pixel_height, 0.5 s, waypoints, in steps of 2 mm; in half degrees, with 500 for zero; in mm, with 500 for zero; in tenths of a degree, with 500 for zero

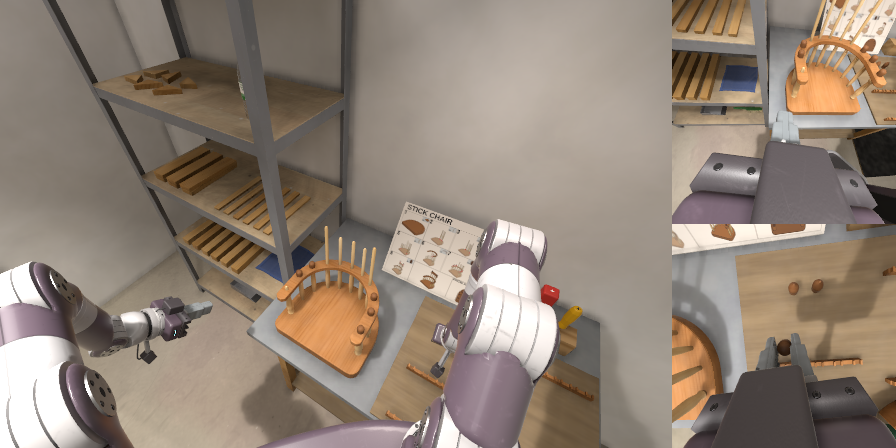R 323 847 400, 20 90 38, 89 -1 -46, 21. L -341 704 423, 53 57 63, 75 3 -66, 0. Base. Camera 1778, 0 69 73, 100 0 0

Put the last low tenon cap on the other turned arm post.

R385314501500441501479 L205307537500500500501 B500500500
